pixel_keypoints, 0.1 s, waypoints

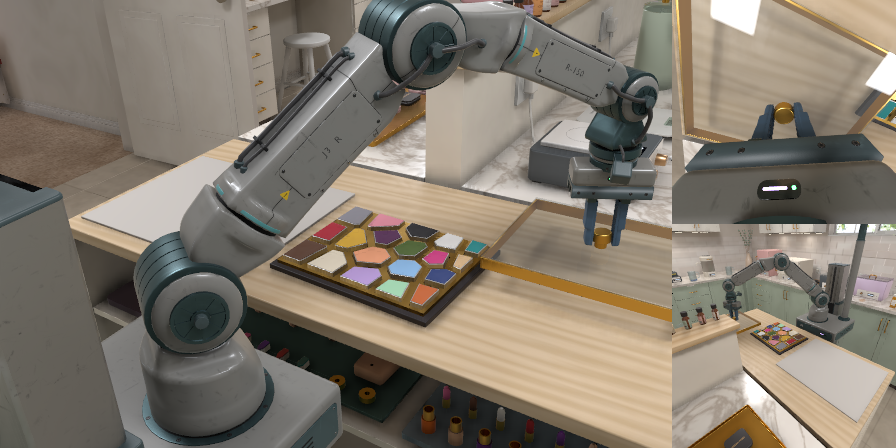R 402 18 1054, 5 88 48, -99 -3 16, 27. Camera 609, -5 -88 -47

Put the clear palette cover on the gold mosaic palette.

R760401501763510502738509500
